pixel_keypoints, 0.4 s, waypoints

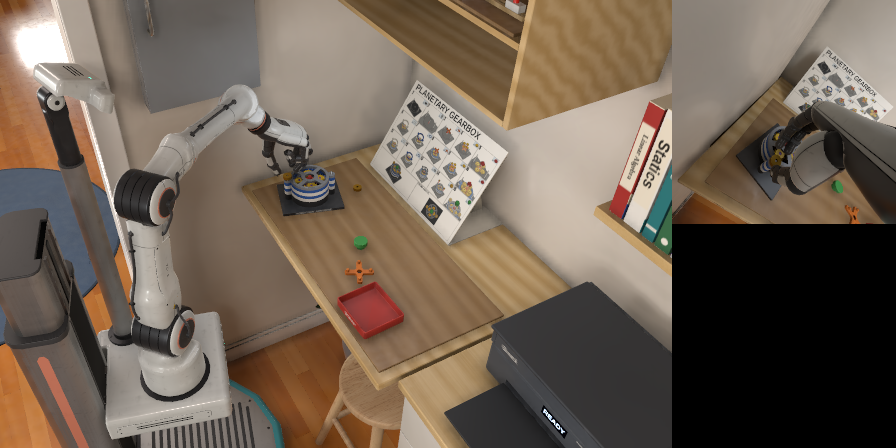R -141 -162 1856, -1 74 67, 86 -34 39, 31, tips 21 40 176, 33 93 178, 9 93 178, -14 57 94, -30 56 85. Base. Camera 1245, 1 -75 -67

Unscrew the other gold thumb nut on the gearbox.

R448362501441418502458411500t500500500i500500500m500500500r500500500l500500499 B500500500
